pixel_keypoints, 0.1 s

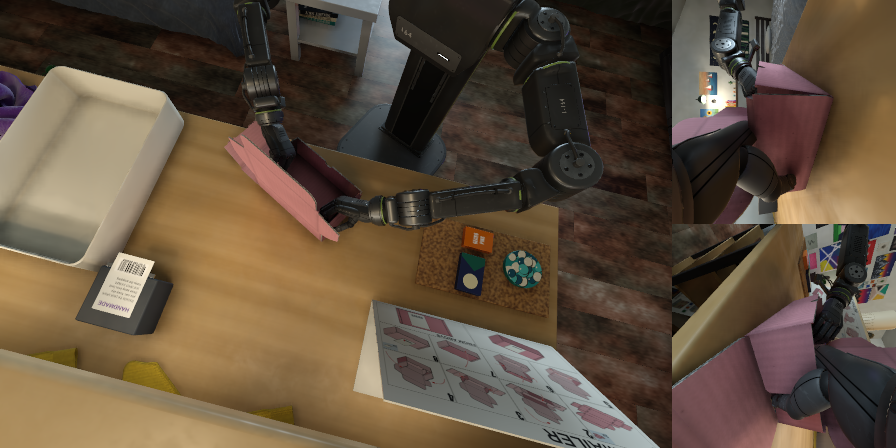R -153 -134 763, -40 71 58, 77 60 -19, 0, tips 11 32 104, 18 42 104, 2 42 104, -10 41 102, -24 41 92. L -12 5 715, -60 63 49, 72 70 -1, 13, tips 10 -29 103, 17 -55 105, 4 -54 105, -10 -54 102, -24 -54 92. Base. Camera 711, 6 -30 -95

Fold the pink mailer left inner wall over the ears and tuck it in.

R454361510436418511442425511t506532481i499486493m502492495r501497499l500498500 L524453518496508517490499516t505474488i500512496m500506498r500503499l500500500 B500500500
